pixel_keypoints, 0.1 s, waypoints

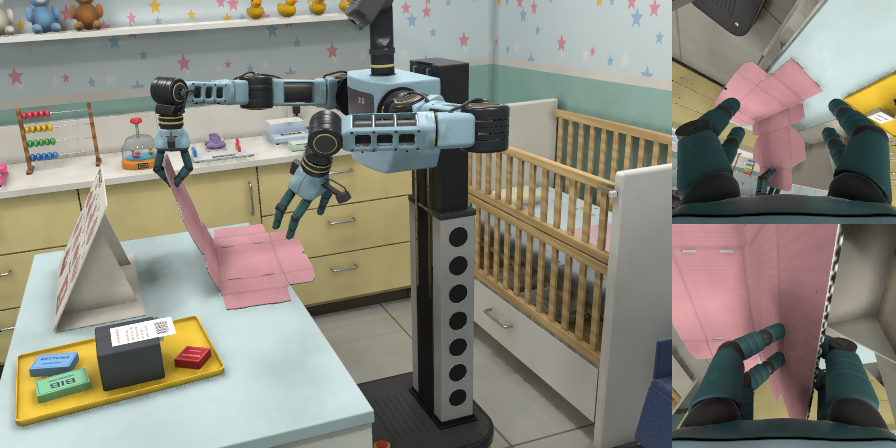R -403 -108 1693, -2 95 31, -98 5 -21, 0, tips 19 -5 128, 19 8 128, -19 8 128, -19 -6 129. L -77 -16 1432, -26 70 66, -55 45 -70, 92, tips 18 55 131, 19 -54 131, -19 -55 131, -19 54 132. Base. Camera 1481, -5 -94 -32

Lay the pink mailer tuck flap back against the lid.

R336374491342445491334445490t500513493i500478488m500478488r500525483 L476423500448504502477471499t500500500i500500500m500500500r500500500 B500500500
